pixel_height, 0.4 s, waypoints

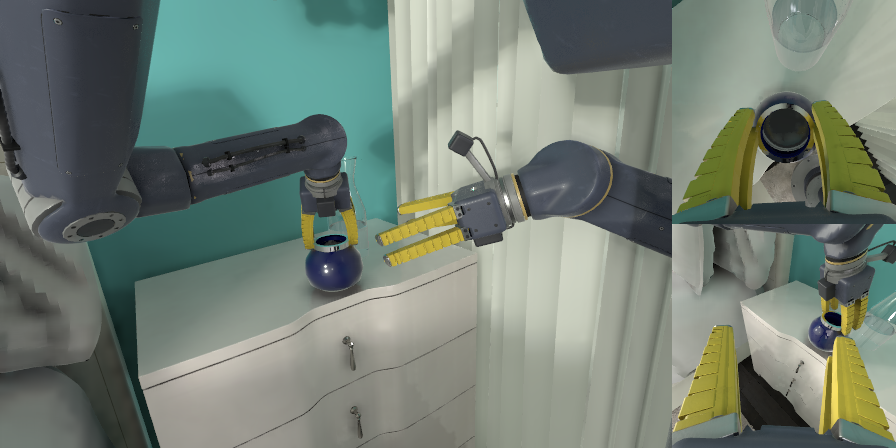R 66 182 523, -89 31 34, 36 0 93, 110. L -36 258 740, -1 89 46, 100 0 2, 70. Camera 359, -3 29 96, 99 10 0

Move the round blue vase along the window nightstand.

R391232177500500500499 L329233112500500500491
